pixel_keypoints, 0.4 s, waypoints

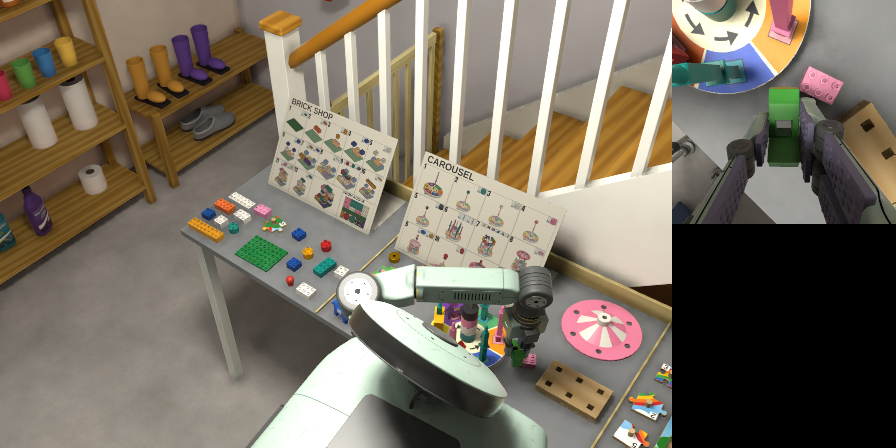R 418 288 1638, 4 64 77, 98 -17 10, 23. Base. Camera 1448, -6 -74 -67

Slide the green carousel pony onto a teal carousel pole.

R684619483672660487686663480 B500500500
